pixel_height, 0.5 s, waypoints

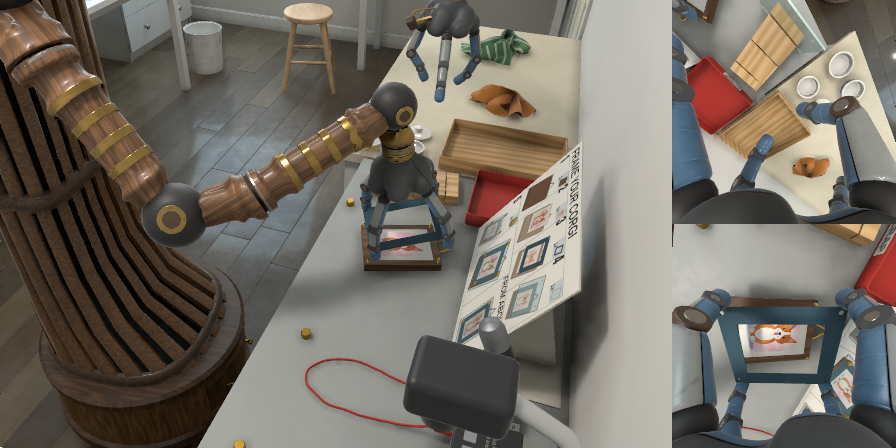R 158 739 915, 18 98 9, 75 -8 -66, 186, tips 0 -104 180, 103 -2 180, 0 101 180, -103 -1 179. L 255 567 1246, 1 100 0, -98 1 18, 56, tips 0 38 179, 146 0 158, 0 -38 179, -146 0 158. Base. Camera 822, 1 63 77, 100 -2 0

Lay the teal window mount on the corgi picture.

R402231051490506524485t499503501i494501502m502497501r506498502 L440075255500500500501t500500500i499500500m500500500r500500500 B500500500
